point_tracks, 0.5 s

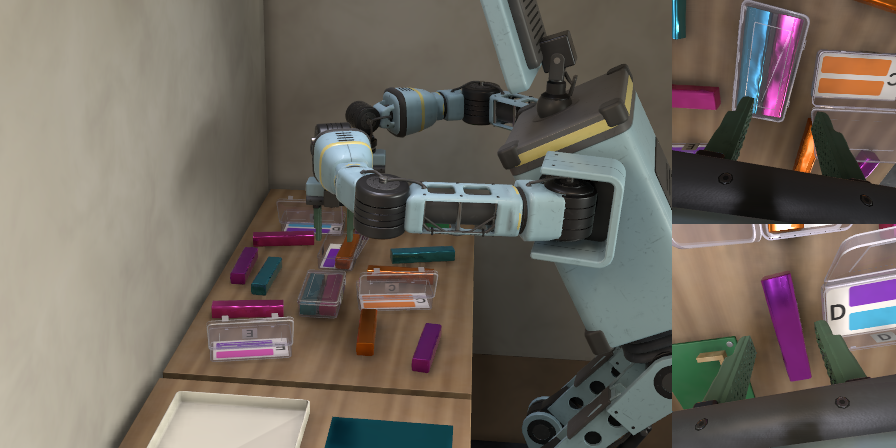R 67 -66 2489, 1 93 37, -100 -1 5, 55. L -4 23 2097, 1 93 36, 99 4 -12, 55. Base. Camera 950, 0 -93 -37
0: (361.9, 151.0, 2.445)
1: (376.9, 196.9, 2.487)
2: (346.8, 196.6, 2.491)
10: (332.9, 179.8, 2.054)
11: (350.9, 234.5, 2.092)
12: (315.8, 233.1, 2.101)
base: (0.000, 0.000, 0.000)

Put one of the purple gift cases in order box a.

0: (362.1, 157.8, 2.483)
1: (376.8, 202.9, 2.526)
2: (347.2, 202.6, 2.530)
10: (332.9, 180.0, 2.053)
11: (350.9, 234.6, 2.092)
12: (315.8, 233.2, 2.101)
